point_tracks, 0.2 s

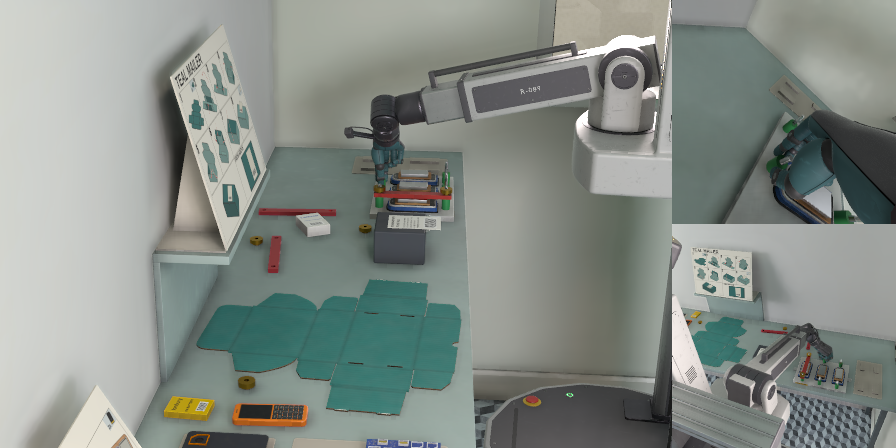R 113 -113 2715, 2 93 37, 9 -37 92, 14, tips 15 33 122, 24 60 122, 6 62 123, -8 31 75, -18 32 67. Base. Camera 941, 0 -93 -37
0: (380.2, 131.6, 2.671)
1: (379.9, 180.1, 2.700)
2: (380.7, 175.6, 2.731)
3: (0.015, 0.033, 0.122)
4: (0.024, 0.060, 0.122)
5: (0.006, 0.062, 0.123)
6: (-0.008, 0.031, 0.075)
7: (-0.018, 0.032, 0.067)
base: (0.000, 0.000, 0.000)

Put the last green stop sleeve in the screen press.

0: (380.0, 133.9, 2.673)
1: (379.9, 181.4, 2.708)
2: (380.3, 178.7, 2.726)
3: (0.016, 0.040, 0.120)
4: (0.024, 0.059, 0.123)
5: (0.006, 0.058, 0.122)
6: (-0.008, 0.030, 0.071)
7: (-0.017, 0.032, 0.064)
